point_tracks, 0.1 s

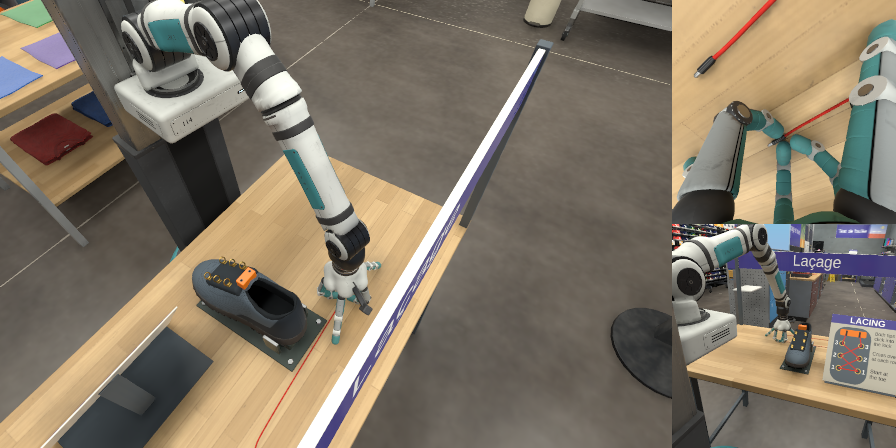R 21 179 932, 0 60 80, -87 -39 29, 14, tips 0 -14 132, 112 -37 130, 9 13 132, -9 12 132, -112 -37 130. Base. Camera 849, 0 -61 -80
0: (344.6, 270.7, 0.836)
1: (349.6, 298.1, 0.927)
2: (337.6, 292.0, 0.937)
3: (0.000, -0.014, 0.132)
4: (0.112, -0.037, 0.130)
5: (0.009, 0.013, 0.132)
6: (-0.009, 0.012, 0.132)
7: (-0.112, -0.037, 0.130)
base: (0.000, 0.000, 0.000)

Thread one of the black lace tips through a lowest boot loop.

0: (344.6, 269.8, 0.834)
1: (349.6, 297.3, 0.925)
2: (337.6, 291.2, 0.935)
4: (0.113, -0.037, 0.130)
6: (-0.009, 0.012, 0.133)
7: (-0.113, -0.037, 0.130)
